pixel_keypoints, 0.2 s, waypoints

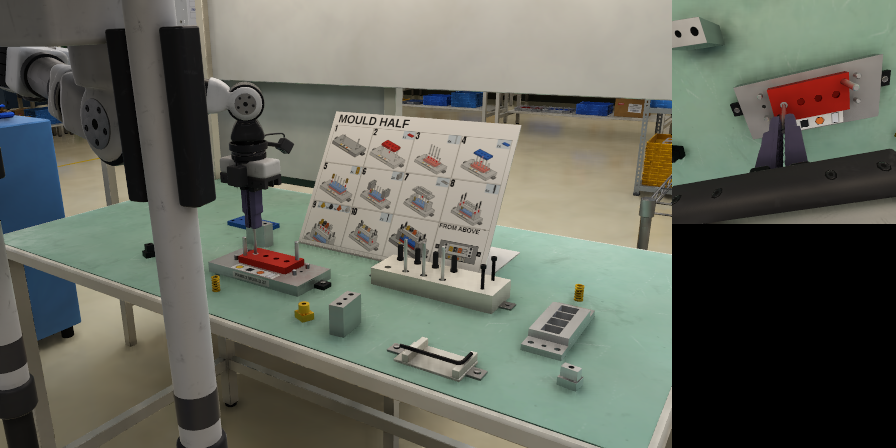R -156 -5 1202, 2 95 30, 82 16 -55, 5. Base. Camera 452, -2 -95 -30

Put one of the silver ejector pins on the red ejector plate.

R413401500409492504425497497 B500500500
